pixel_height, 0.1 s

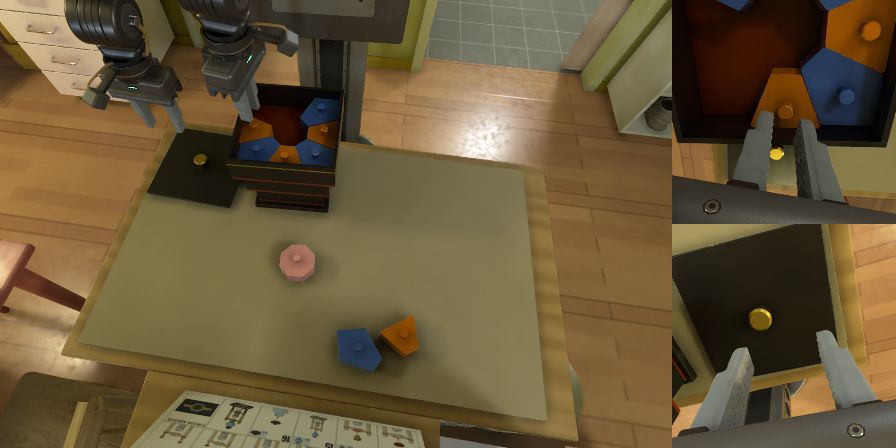R -323 542 499, 0 100 0, -98 0 20, 50. L -145 474 471, 1 100 2, -30 2 -95, 18. Base. Camera 696, 1 89 46, 100 -1 0

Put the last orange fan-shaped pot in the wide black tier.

R164122154 L254108241500502500500 B500500500
